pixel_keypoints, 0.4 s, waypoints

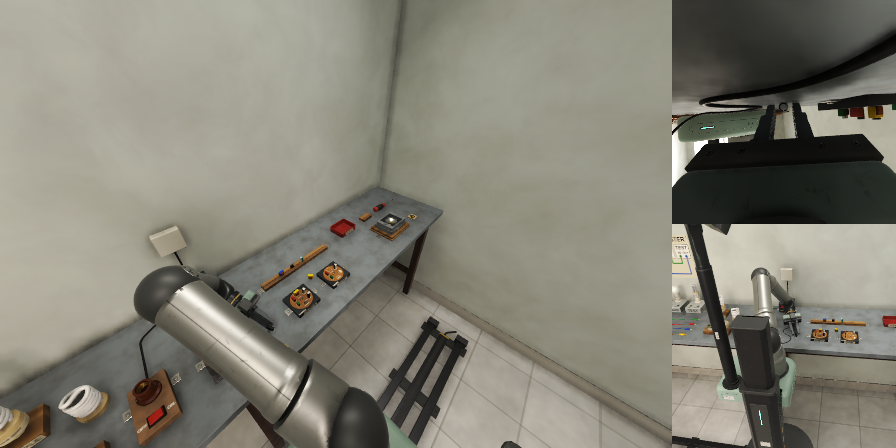R -229 336 743, 81 59 4, 36 -55 75, 24. Base. Camera 1523, 0 -81 -58

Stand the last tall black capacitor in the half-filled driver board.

R401619500429653512432646488 B500500500
